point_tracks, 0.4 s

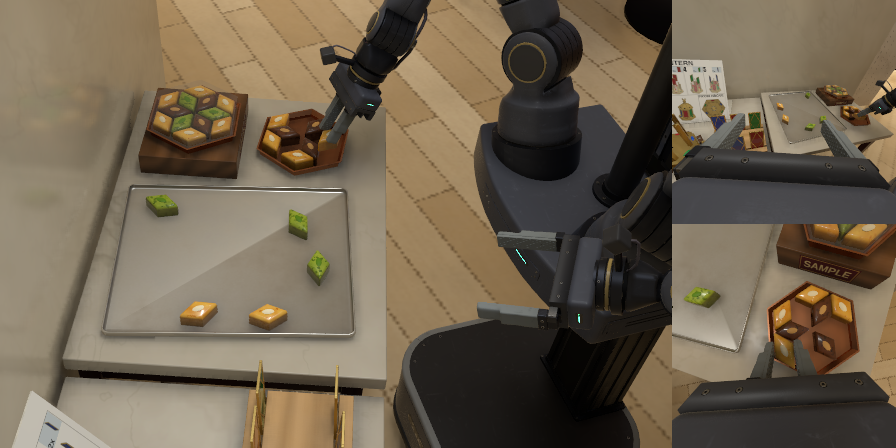R -11 -175 1565, -48 70 53, -35 -70 62, 28. L 203 63 1050, -92 -7 39, 33 -69 64, 110. Base. Camera 1104, 6 -68 -73
0: (360.9, 78.4, 1.502)
1: (333.7, 137.6, 1.550)
2: (324.8, 121.4, 1.580)
10: (596.5, 282.5, 1.003)
11: (507.0, 236.4, 1.091)
12: (485.8, 312.6, 1.008)
base: (0.000, 0.000, 0.000)

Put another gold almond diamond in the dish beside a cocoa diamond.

0: (359.8, 90.5, 1.516)
1: (332.7, 148.6, 1.565)
2: (324.2, 132.7, 1.594)
10: (596.6, 282.7, 1.003)
11: (507.1, 236.5, 1.091)
12: (485.9, 312.7, 1.008)
